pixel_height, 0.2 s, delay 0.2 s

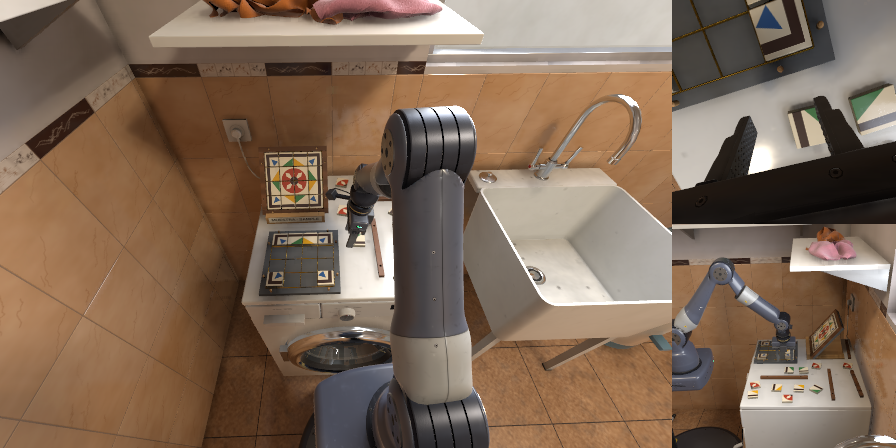R 42 653 534, -18 98 0, -1 0 100, 56. Base. Camera 711, 0 75 66, 100 0 0

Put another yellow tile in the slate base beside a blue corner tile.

R384238058500502487500 B500500500
